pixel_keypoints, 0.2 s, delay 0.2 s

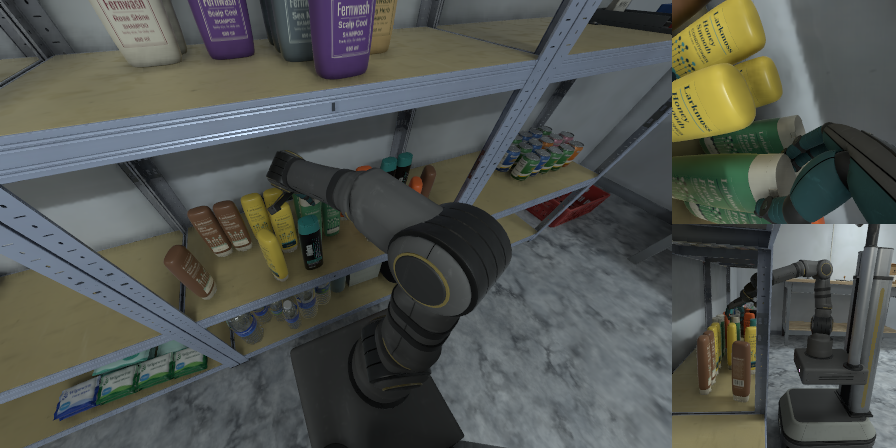R -77 -76 638, 38 46 80, -43 -68 60, 30, tips 13 15 104, 18 58 105, 4 58 106. Base. Camera 640, 0 -66 -75

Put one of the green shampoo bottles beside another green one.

R446416536471462538467451523t503533489i499479493m500487495 B500500500
